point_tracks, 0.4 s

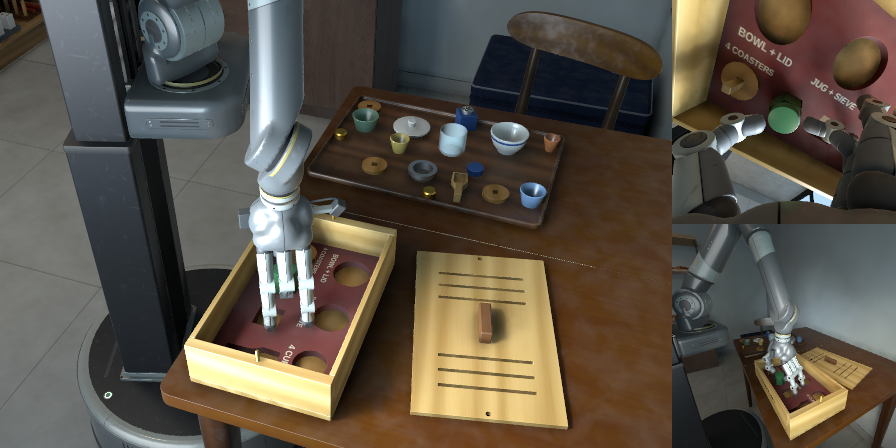R -90 78 1264, -3 68 73, 15 73 -67, 47, tips 0 -36 160, 30 102 173, 0 35 163, -30 101 173. Base. Camera 936, 1 -77 -64
0: (280.0, 221.0, 1.176)
1: (279.8, 254.4, 1.287)
2: (283.8, 285.1, 1.242)
3: (0.000, -0.036, 0.160)
4: (0.030, 0.102, 0.173)
5: (0.000, 0.035, 0.163)
6: (-0.030, 0.101, 0.173)
base: (0.000, 0.000, 0.000)

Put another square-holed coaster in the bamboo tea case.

0: (280.2, 217.8, 1.172)
1: (279.7, 249.8, 1.286)
2: (284.3, 284.1, 1.235)
3: (0.000, -0.040, 0.162)
4: (0.030, 0.123, 0.158)
5: (0.000, 0.039, 0.165)
6: (-0.030, 0.124, 0.158)
